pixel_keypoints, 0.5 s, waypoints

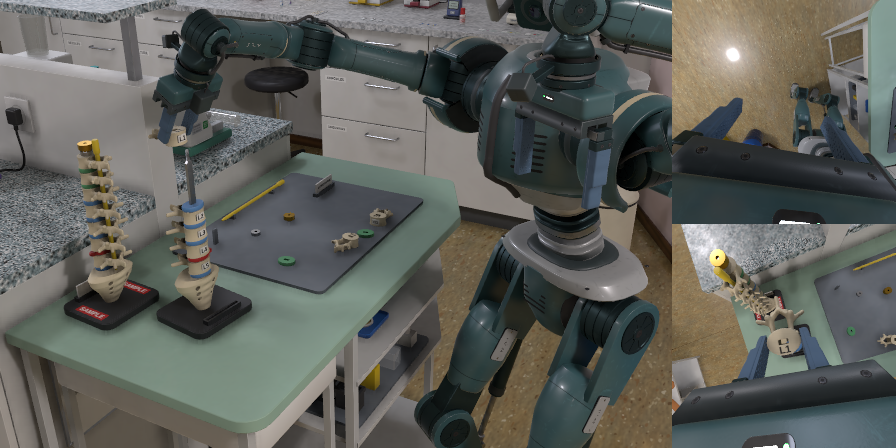R -284 -164 1399, -36 67 65, 60 -36 71, 43. L 265 -53 954, 2 90 44, -46 -38 80, 110. Base. Camera 1639, -2 -90 -44

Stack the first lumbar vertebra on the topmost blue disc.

R366289496337377498362362495 L727289500 B500500500
